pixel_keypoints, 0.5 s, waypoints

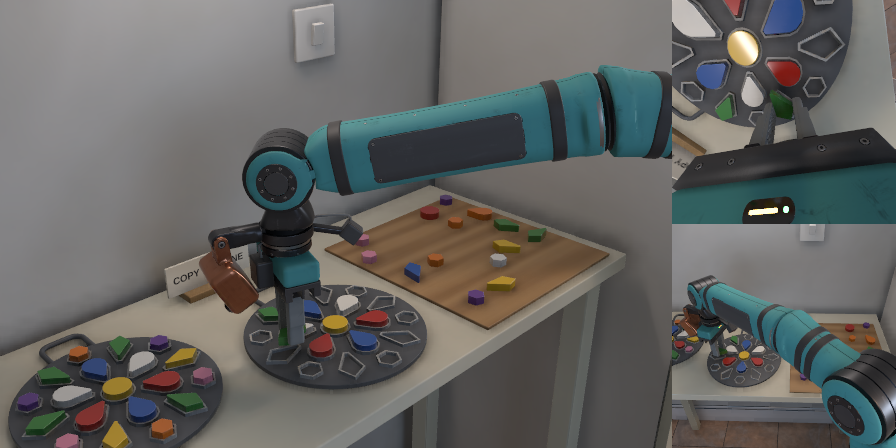R -59 138 1009, 2 91 42, 40 38 -84, 25. Camera 597, -2 -91 -42

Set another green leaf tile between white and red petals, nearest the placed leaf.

R440542495443657485447668505
